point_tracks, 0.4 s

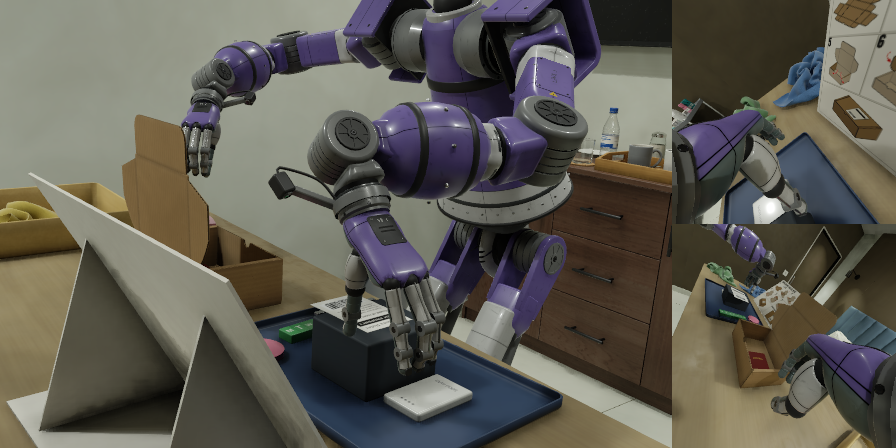R -256 -106 1371, -5 100 0, -4 0 -100, 30, tips 15 25 124, 21 69 125, 4 69 126, -12 70 122. L 45 127 763, -4 97 24, -56 -22 80, 91, tips 15 6 125, 21 -101 126, 4 -100 126, -12 -100 122. Base. Camera 417, 4 -97 -25
0: (206.3, 106.4, 1.371)
1: (205.9, 169.2, 1.396)
2: (200.1, 167.2, 1.346)
3: (0.015, 0.025, 0.124)
4: (0.021, 0.069, 0.125)
5: (0.004, 0.069, 0.126)
6: (-0.012, 0.070, 0.122)
10: (383.6, 233.8, 0.734)
11: (347.5, 323.6, 0.807)
12: (410.4, 360.6, 0.719)
13: (0.015, 0.006, 0.125)
14: (0.021, -0.101, 0.126)
15: (0.004, -0.100, 0.126)
16: (-0.012, -0.100, 0.122)
base: (0.000, 0.000, 0.000)

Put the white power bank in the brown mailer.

0: (206.3, 106.5, 1.370)
1: (206.0, 169.2, 1.396)
2: (200.2, 167.3, 1.346)
3: (0.015, 0.024, 0.124)
6: (-0.013, 0.070, 0.122)
10: (395.3, 226.7, 0.745)
11: (371.1, 313.4, 0.828)
12: (410.3, 354.7, 0.721)
13: (0.015, 0.013, 0.123)
14: (0.021, -0.106, 0.124)
15: (0.004, -0.106, 0.125)
16: (-0.012, -0.107, 0.122)
